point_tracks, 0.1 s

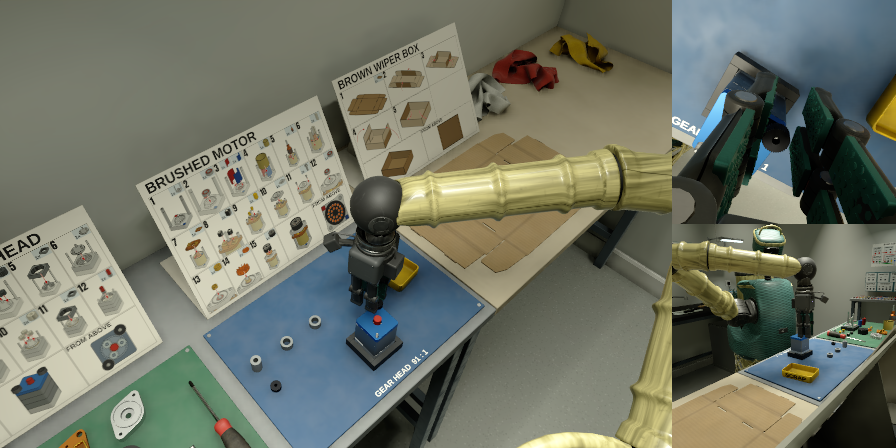R 60 126 935, -2 67 75, 52 -63 57, 22. Camera 890, 1 -67 -74
0: (372.8, 251.3, 0.845)
1: (362.3, 301.1, 0.923)
2: (373.6, 284.8, 0.947)

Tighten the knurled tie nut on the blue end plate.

0: (372.7, 251.4, 0.845)
1: (363.5, 299.4, 0.925)
2: (372.4, 286.5, 0.944)
